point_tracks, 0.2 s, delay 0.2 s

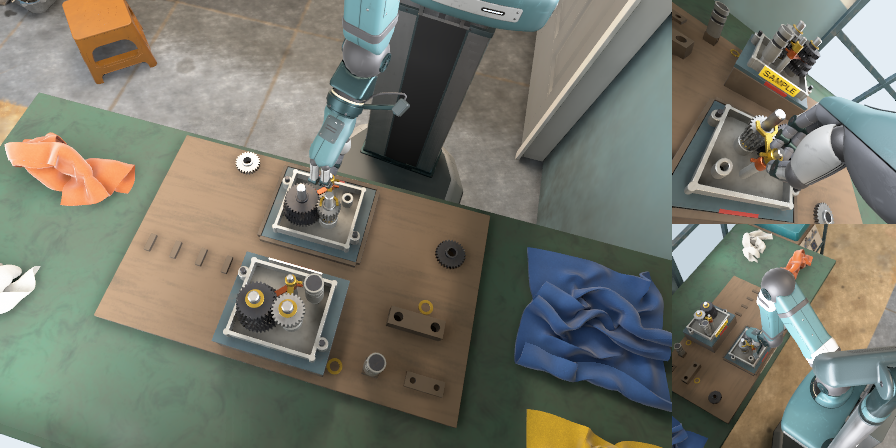R -13 -93 838, -4 44 90, -58 72 -38, 9, tips 15 34 123, 24 60 125, 7 56 125. Base. Camera 858, 3 -40 -92
0: (330.0, 135.7, 0.730)
1: (332.5, 169.5, 0.843)
2: (323.8, 179.6, 0.832)
3: (0.015, 0.034, 0.123)
4: (0.024, 0.060, 0.125)
5: (0.007, 0.056, 0.125)
base: (0.000, 0.000, 0.000)

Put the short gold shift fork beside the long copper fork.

0: (329.8, 136.8, 0.736)
1: (331.1, 172.2, 0.847)
2: (325.0, 179.1, 0.839)
3: (0.016, 0.045, 0.120)
4: (0.022, 0.052, 0.123)
5: (0.006, 0.053, 0.123)
